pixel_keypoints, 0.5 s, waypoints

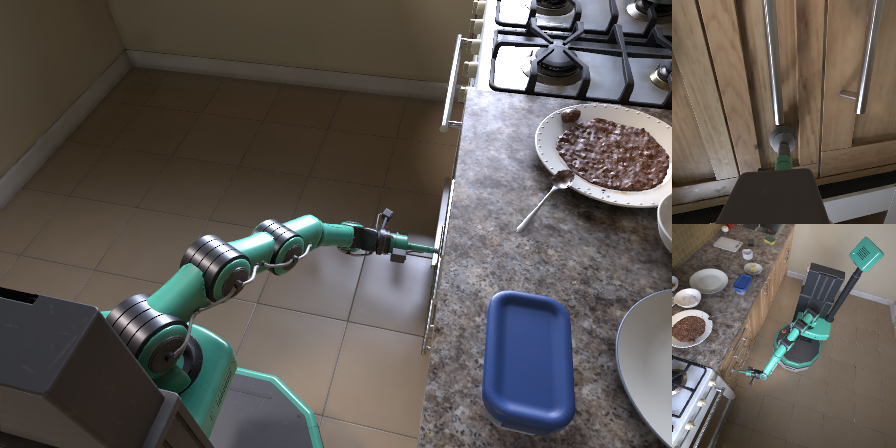R 306 77 1282, 99 17 -1, -10 63 77, 40. Camera 1061, -4 -65 -76

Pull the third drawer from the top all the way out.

R574532498621540511619546487
